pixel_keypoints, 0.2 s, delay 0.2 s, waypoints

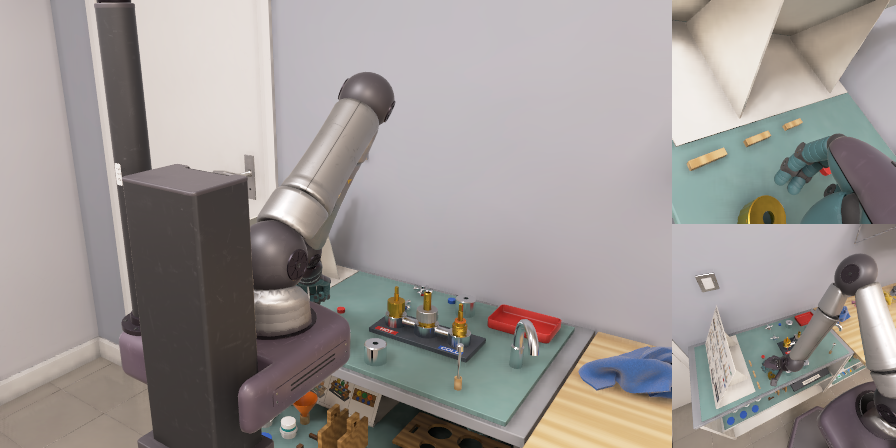R -69 215 1466, 1 95 31, 10 -31 95, 52, tips 15 13 124, 24 80 125, 6 80 125, -10 40 66, -22 39 60. Base. Camera 724, -1 -95 -32

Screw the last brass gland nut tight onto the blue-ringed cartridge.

R469579506469656511472640501t500508500i500491500m500491500r500500500l500500500 B500500500
